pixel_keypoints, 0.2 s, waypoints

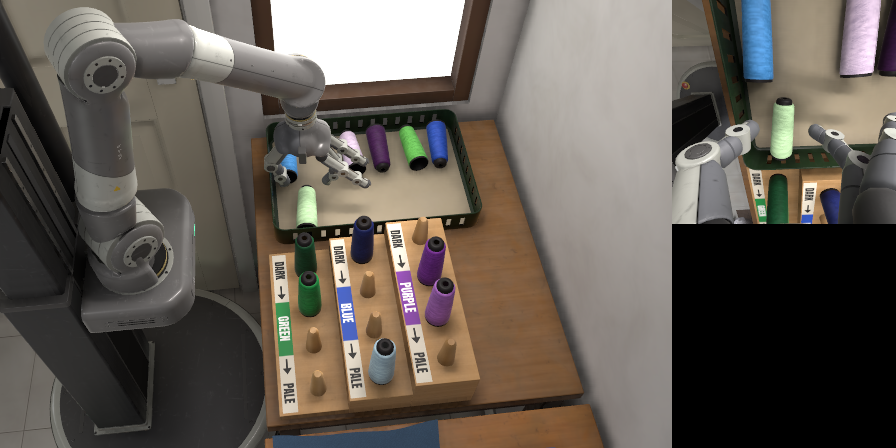R -65 -99 1469, 1 58 82, 100 -4 1, 67, tips 0 -46 176, 30 125 157, 0 44 178, -30 125 157. Base. Camera 1243, 1 -57 -82

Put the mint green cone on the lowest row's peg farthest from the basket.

R466376502451432502488430502t500502500i500500500m500498500r500500500 B500500500
